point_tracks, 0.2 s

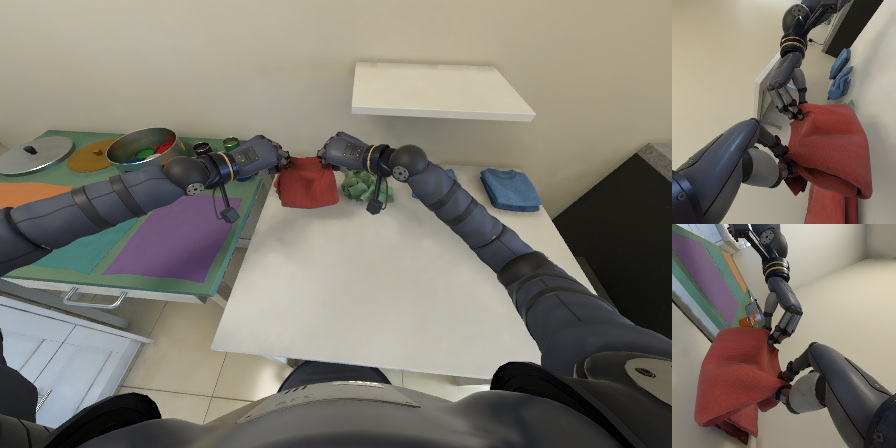R -22 -155 587, -35 -5 94, -85 -39 -34, 0, tips 16 37 125, 21 51 126, 9 52 126, -13 47 122, -28 49 109. L -138 -149 581, 26 -9 96, -81 51 27, 1, tips 17 -38 125, 21 -54 126, 9 -53 127, -13 -47 121, -28 -49 109. Base. Camera 562, 0 -60 -80
0: (344.6, 152.7, 0.474)
1: (330.1, 165.6, 0.590)
2: (323.4, 161.9, 0.583)
3: (0.016, 0.037, 0.125)
4: (0.021, 0.051, 0.126)
5: (0.009, 0.052, 0.126)
6: (-0.013, 0.047, 0.122)
7: (-0.028, 0.049, 0.109)
10: (253.8, 156.7, 0.466)
11: (278.8, 167.9, 0.584)
12: (284.9, 163.2, 0.578)
13: (0.017, -0.038, 0.125)
14: (0.021, -0.054, 0.126)
15: (0.009, -0.053, 0.127)
16: (-0.013, -0.047, 0.121)
17: (-0.028, -0.049, 0.109)
base: (0.000, 0.000, 0.000)

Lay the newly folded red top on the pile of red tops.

0: (341.4, 150.7, 0.477)
1: (327.8, 163.8, 0.593)
2: (321.2, 160.1, 0.586)
3: (0.020, 0.076, 0.104)
4: (0.019, 0.028, 0.114)
5: (0.005, 0.039, 0.120)
10: (252.2, 154.2, 0.469)
11: (277.8, 165.8, 0.587)
12: (283.5, 161.3, 0.582)
13: (0.021, -0.077, 0.103)
14: (0.019, -0.030, 0.115)
15: (0.005, -0.038, 0.119)
16: (-0.013, -0.048, 0.121)
